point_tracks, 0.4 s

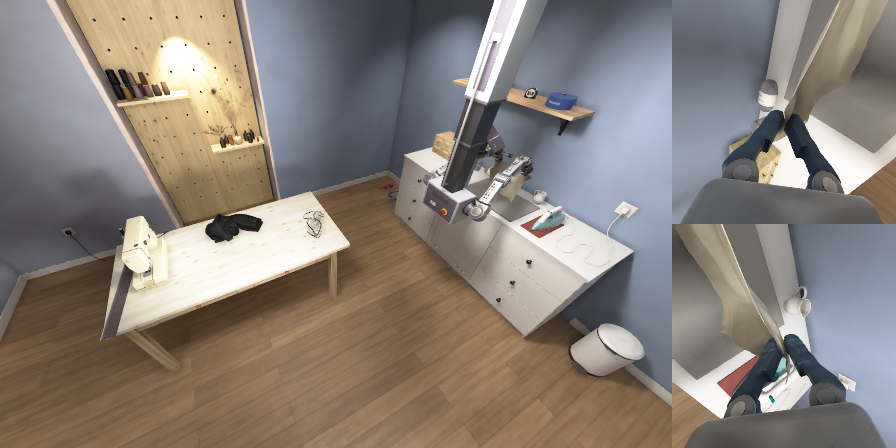R 1396 -371 1890, 57 37 73, 68 -71 -18, 1. L 1296 -504 2034, 57 37 73, -69 70 18, 2. Base. Camera 1303, 0 -74 -68
0: (524.5, 163.8, 1.802)
1: (523.8, 173.6, 1.892)
2: (526.2, 171.5, 1.888)
10: (497.2, 150.5, 1.946)
11: (497.8, 160.3, 2.036)
12: (500.0, 158.3, 2.032)
base: (0.000, 0.000, 0.000)

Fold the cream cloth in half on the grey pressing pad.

0: (524.5, 163.8, 1.802)
1: (523.9, 173.6, 1.891)
2: (526.1, 171.6, 1.888)
10: (497.2, 150.6, 1.946)
11: (497.6, 160.5, 2.037)
12: (500.1, 158.2, 2.032)
